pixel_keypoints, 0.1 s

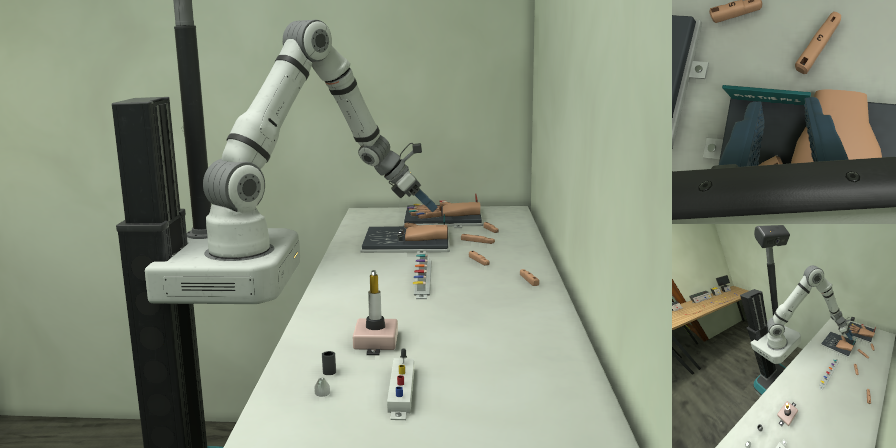R 265 -52 2111, 72 67 19, 3 23 -97, 32. Base. Camera 581, -4 -97 -25

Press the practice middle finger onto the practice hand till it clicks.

R568426493593468498599473498 B500500500
